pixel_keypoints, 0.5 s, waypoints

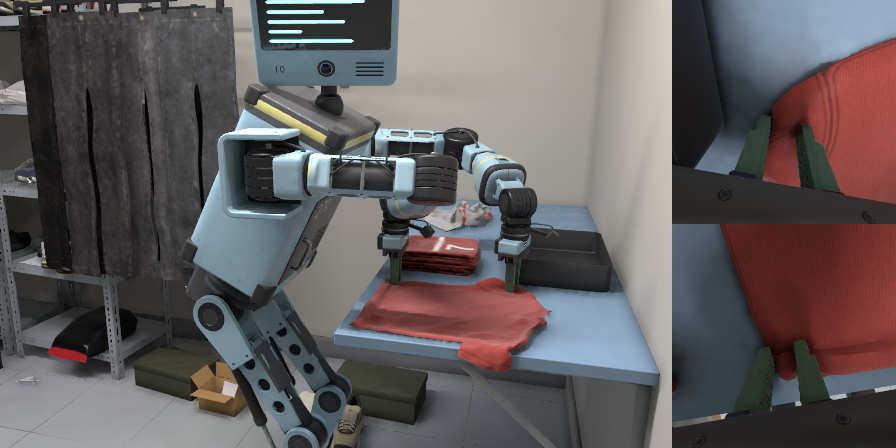R 152 138 1577, 2 97 25, -28 24 -93, 21. L 433 150 1530, 0 97 24, -53 20 -82, 25. Base. Camera 1361, 0 -97 -25

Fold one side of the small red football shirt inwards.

R559512500560577498557584503 L677522501671595503675589498 B500500500
